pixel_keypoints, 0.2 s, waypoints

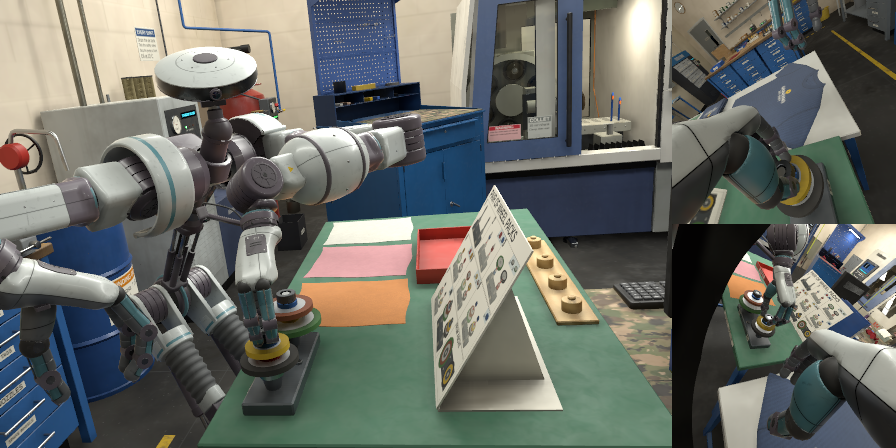R -291 181 657, 11 96 27, 80 -25 55, 58, tips 21 18 154, 30 97 155, 6 97 155. L -125 177 917, 11 96 27, -15 -26 96, 25, tips 26 -33 153, 30 -78 155, 6 -80 154. Base. Camera 546, -11 -95 -28

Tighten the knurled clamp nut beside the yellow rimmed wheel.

R236585500223743498294702502t500500500i500500500m500500500 L416556500426649492426661508t491465486i499525490m501511496 B500500500
